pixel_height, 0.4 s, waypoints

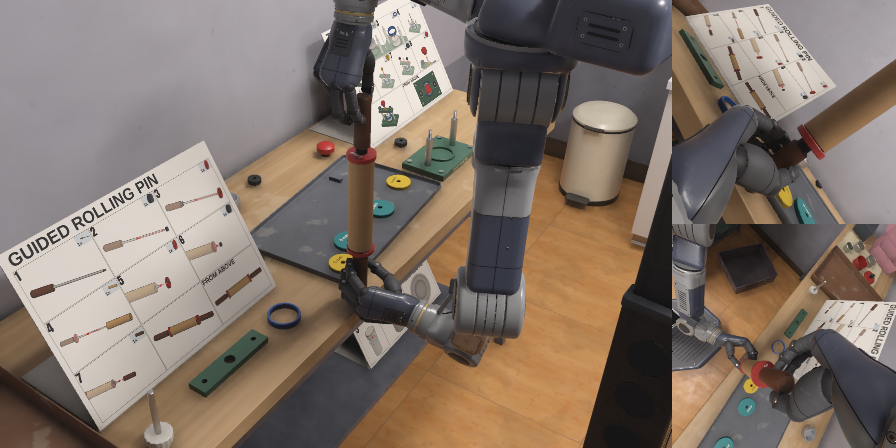R 41 524 1088, 21 92 34, -47 40 -79, 25, tips 14 28 124, 24 67 125, 6 68 125, -10 40 58, -21 40 52. L 43 839 1090, -39 -14 91, 91 11 41, 20, tips 15 -29 124, 21 -64 126, 4 -62 125, -12 -61 121, -28 -59 109. Base. Camera 904, 0 57 82, 100 0 0

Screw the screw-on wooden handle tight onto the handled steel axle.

R360105381502594499485t503518494i498489497m500488496r499501499l500500499 L358266062499500499485t496470488i499518494m500506497r500505498l501503499 B500500500
